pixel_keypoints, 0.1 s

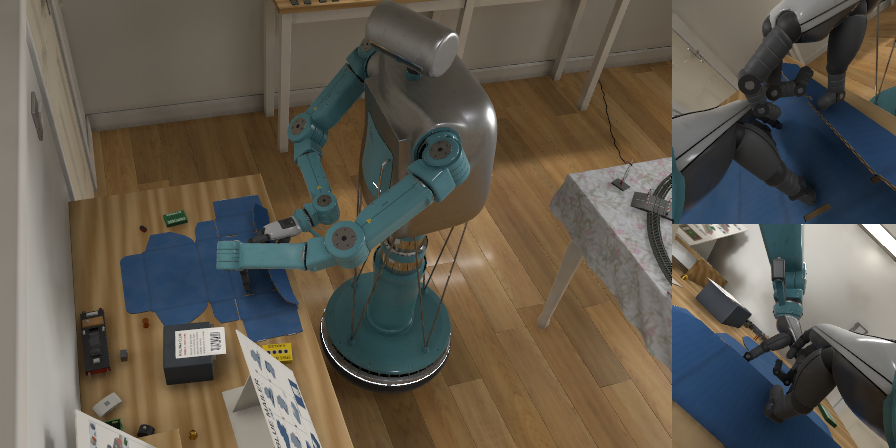R -205 87 1853, -60 72 34, -66 -21 -72, 31, tips 15 15 108, 16 80 110, 6 43 74. L -251 125 1876, 8 65 75, 32 70 -64, 72, tips 15 14 122, 15 -102 124, 6 -44 74. Base. Camera 1453, 7 -70 -71

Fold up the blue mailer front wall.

R446505505426556505410549502t500500501i500500500m500500500 L397534506410592508403561503t496491502i499512502m500500500
